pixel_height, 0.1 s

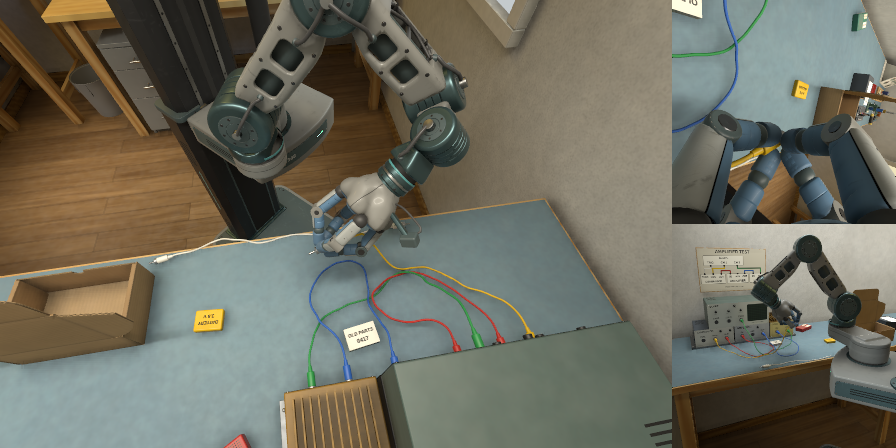R -27 498 266, -69 64 -34, -72 -54 43, 6, tips 0 -16 155, 9 0 152, 0 8 152, -18 0 155. Base. Camera 664, -1 85 53, 100 1 0

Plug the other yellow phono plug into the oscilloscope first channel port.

R344246166500480500494t500515492i482500488m500482488r527500482 B500500500
